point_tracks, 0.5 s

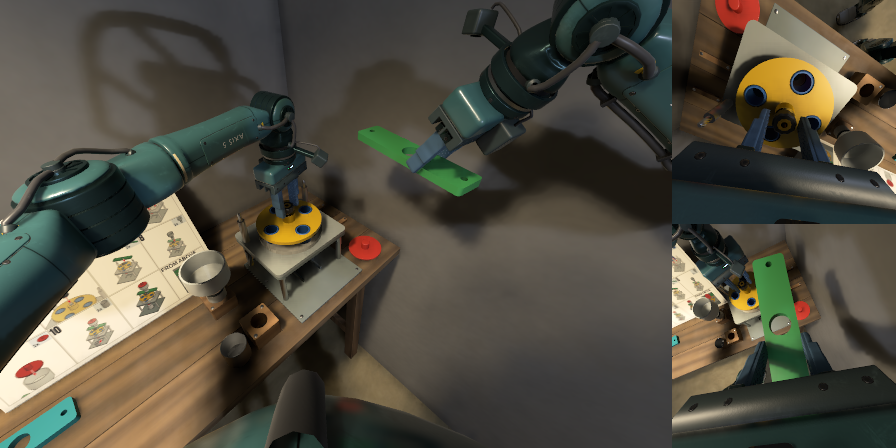R 134 -96 392, -33 32 89, 82 -38 44, 47. L -109 -40 617, 0 74 67, -48 59 -65, 40. Base. Camera 577, 0 -74 -67
0: (501.3, 93.8, 0.285)
1: (412.7, 162.6, 0.377)
2: (443.7, 150.0, 0.406)
10: (278.9, 157.1, 0.536)
11: (278.2, 212.7, 0.597)
12: (294.1, 198.2, 0.636)
base: (0.000, 0.000, 0.000)

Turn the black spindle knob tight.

0: (501.9, 93.3, 0.285)
1: (415.6, 161.1, 0.379)
2: (441.5, 150.7, 0.404)
10: (279.2, 157.3, 0.535)
11: (292.5, 212.4, 0.598)
12: (280.8, 198.3, 0.635)
